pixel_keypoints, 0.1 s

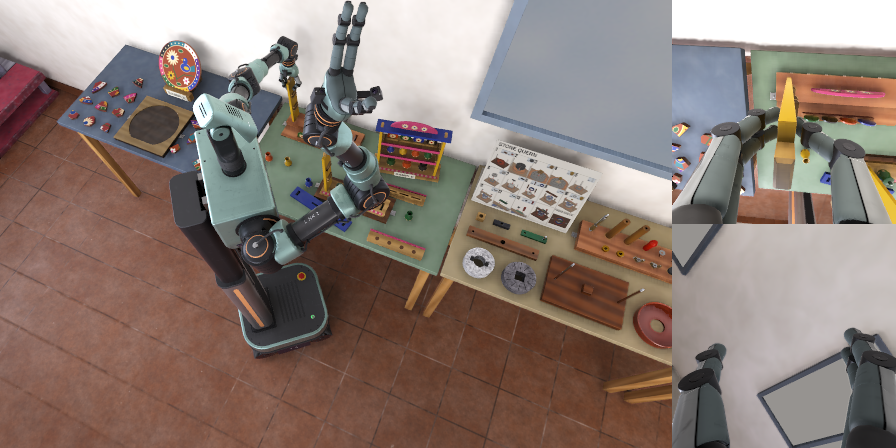R 37 -242 636, 28 -20 -94, -13 -98 17, 126, tips 0 -75 146, 12 74 147, -12 74 147. L -210 -639 2037, -3 42 91, 91 38 -15, 10, tips 0 16 146, 12 -10 147, -12 -12 147. Base. Camera 2553, -3 -44 -90

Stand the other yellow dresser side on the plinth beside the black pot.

R501309500 L452263497456294497452291496t500481491i500512494m500515493 B500500500
